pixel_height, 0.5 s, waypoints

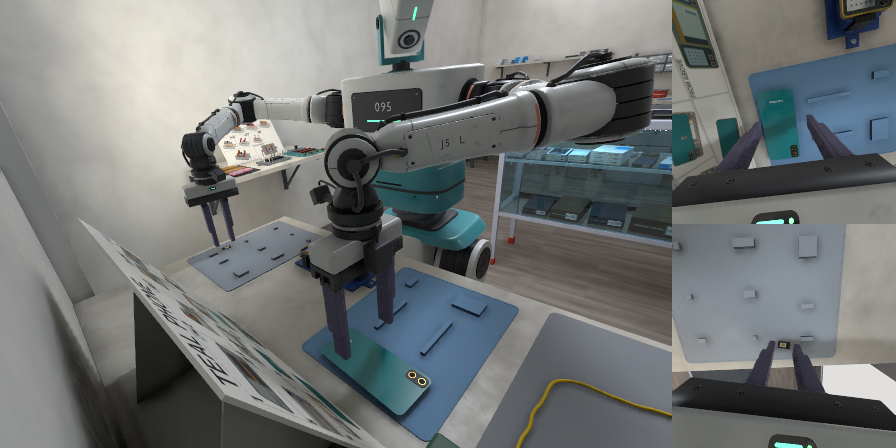R -353 364 804, 0 100 0, -83 0 -56, 33. L 9 339 373, 0 100 1, 74 0 67, 83. Base. Camera 393, -4 40 92, 99 10 0

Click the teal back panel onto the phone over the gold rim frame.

R223238029 L369352031499500500500 B500500500
